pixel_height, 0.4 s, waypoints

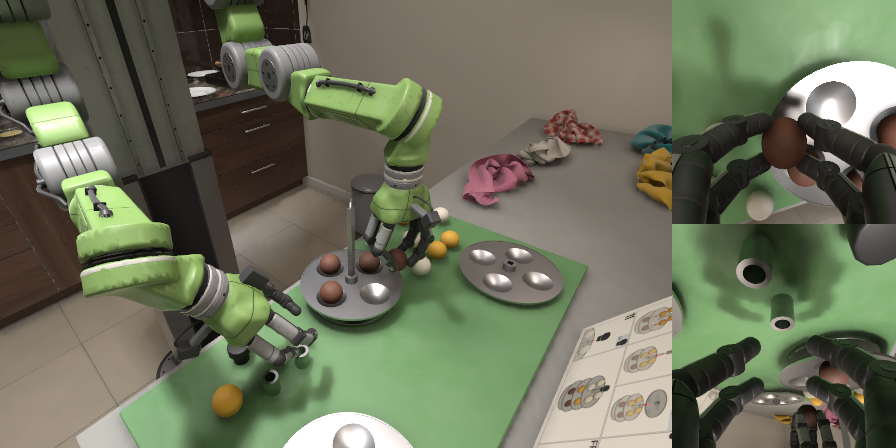R -77 410 349, 53 79 31, -51 0 86, 34, tips 18 -25 147, 18 25 147, -18 26 147, -18 -25 147. L 95 396 496, 0 100 0, -93 0 -36, 18, tips 19 17 146, 18 -17 146, -18 -17 146, -18 17 146. Base. Camera 503, -2 55 84, 100 3 0

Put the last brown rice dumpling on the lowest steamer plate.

R292329092500500500499t500500500i500500500m500500500r500500500 L378276093500469500485t500498499i500504498m500503499r500496499 B500500500
